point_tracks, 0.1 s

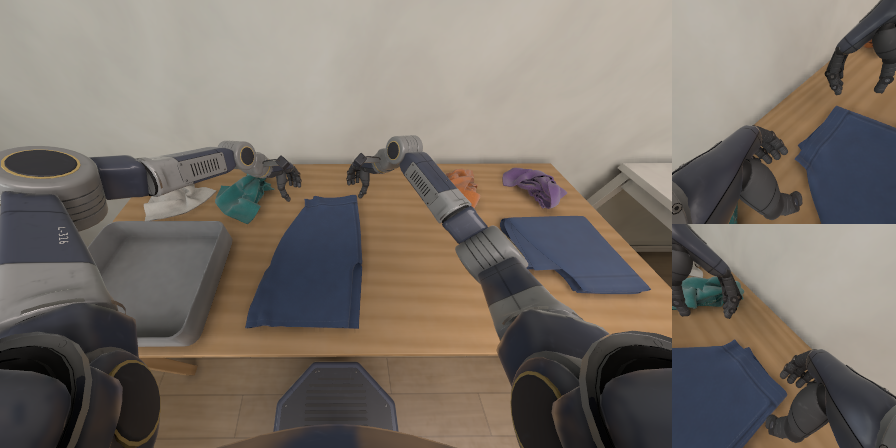R 67 -122 757, -19 67 72, -43 -71 56, 55, tips 15 12 124, 21 82 126, 4 82 125, -13 83 122, -27 84 109. L -145 -111 749, 21 66 72, -33 74 -58, 55, tips 15 -12 124, 21 -82 125, 4 -82 125, -13 -83 122, -28 -84 109. Base. Head 0 52. Camera 1435, 0 -62 -79
0: (364.8, 155.4, 0.671)
1: (360.2, 194.1, 0.736)
2: (349.7, 180.3, 0.778)
3: (0.015, 0.012, 0.124)
4: (0.021, 0.082, 0.126)
5: (0.004, 0.082, 0.125)
6: (-0.013, 0.083, 0.122)
7: (-0.027, 0.084, 0.109)
10: (277.7, 158.6, 0.662)
11: (286.6, 197.3, 0.727)
12: (296.6, 182.5, 0.771)
13: (0.015, -0.012, 0.124)
14: (0.021, -0.082, 0.125)
15: (0.004, -0.082, 0.125)
16: (-0.013, -0.083, 0.122)
17: (-0.028, -0.084, 0.109)
base: (0.000, 0.000, 0.000)
head: (-0.002, 0.902)

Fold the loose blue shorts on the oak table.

0: (363.2, 157.5, 0.695)
1: (357.0, 194.7, 0.759)
2: (348.4, 180.7, 0.803)
7: (-0.027, 0.085, 0.109)
10: (290.0, 159.2, 0.689)
11: (298.7, 196.4, 0.754)
12: (306.8, 181.9, 0.798)
13: (0.015, -0.011, 0.124)
14: (0.022, -0.082, 0.125)
head: (0.000, 0.902)
